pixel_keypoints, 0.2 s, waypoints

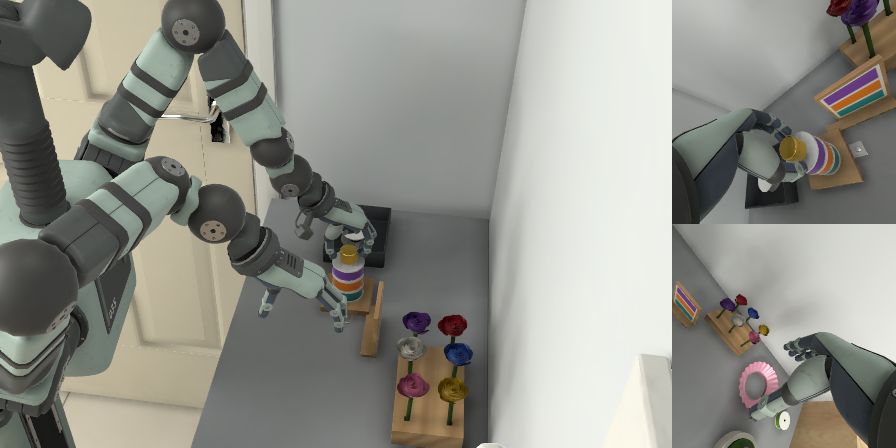R -46 118 1108, -1 76 65, 100 4 -3, 81, tips 13 -10 103, 18 89 104, 3 90 105, -11 90 102. L 21 49 1484, -1 76 65, -97 15 -19, 41, tips 13 -13 104, 20 -66 105, 5 -67 105, -8 -34 55. Base. Camera 1112, 1 -76 -65

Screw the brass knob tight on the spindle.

R463530501 L514460500498551492525526507t500500500i500500500m500500500r500500499 B500500500
